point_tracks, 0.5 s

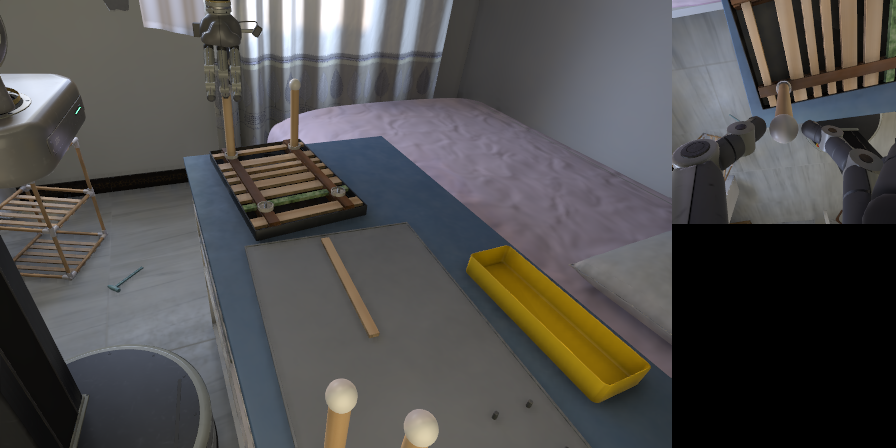R -295 -368 1083, -7 82 57, 20 57 -79, 40, tips 0 -33 176, 30 125 157, 0 31 178, -30 124 157. Base. Camera 1366, 7 -82 -57
0: (220.2, 36.5, 1.014)
1: (224.6, 81.7, 1.107)
2: (224.3, 88.6, 1.059)
3: (0.000, -0.033, 0.176)
4: (0.030, 0.125, 0.157)
5: (0.000, 0.031, 0.178)
6: (-0.030, 0.124, 0.157)
base: (0.000, 0.000, 0.000)

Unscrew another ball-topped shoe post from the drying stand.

0: (220.3, 36.6, 1.014)
1: (224.6, 83.2, 1.097)
2: (224.5, 87.3, 1.069)
3: (0.000, -0.026, 0.175)
5: (0.000, 0.025, 0.177)
